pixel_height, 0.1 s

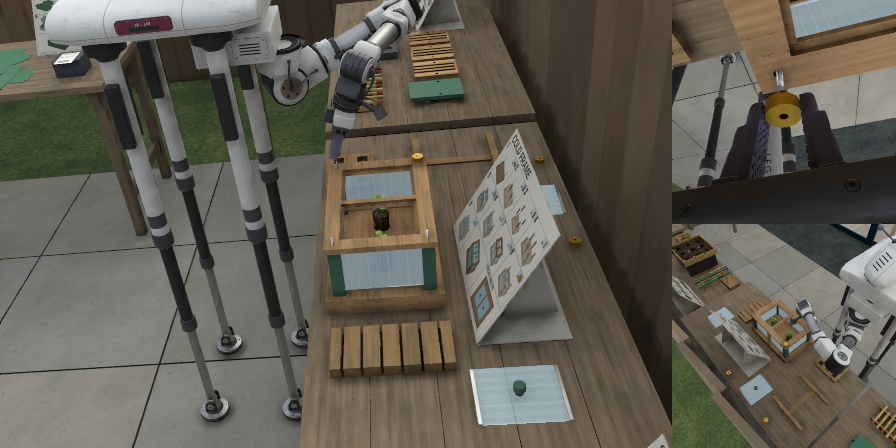R -100 837 1539, -33 94 1, -3 0 -100, 25. Base. Camera 1058, -6 56 82, 99 11 0

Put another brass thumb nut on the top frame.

R334154208500500500475 B500500500
